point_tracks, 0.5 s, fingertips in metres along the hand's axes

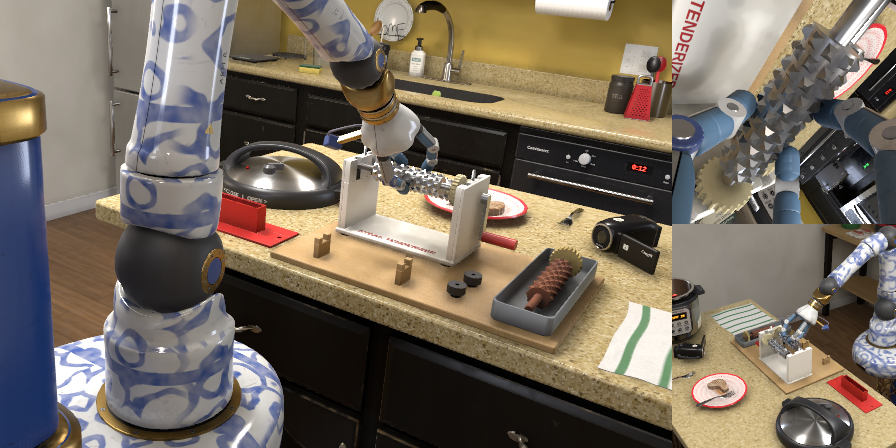R 119 -88 1123, 36 53 77, 41 -83 37, 41, tips 0 -29 152, 22 18 150, -22 16 150. Base. Camera 438, 8 -94 -34
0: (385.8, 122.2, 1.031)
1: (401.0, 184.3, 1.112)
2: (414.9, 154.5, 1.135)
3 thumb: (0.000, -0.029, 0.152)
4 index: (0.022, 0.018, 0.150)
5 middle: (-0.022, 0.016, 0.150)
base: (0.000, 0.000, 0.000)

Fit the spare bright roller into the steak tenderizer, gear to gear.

0: (384.9, 130.2, 1.034)
1: (401.9, 187.8, 1.118)
2: (412.4, 165.2, 1.135)
3 thumb: (0.000, -0.006, 0.145)
4 index: (0.016, 0.005, 0.147)
5 middle: (-0.017, 0.005, 0.147)
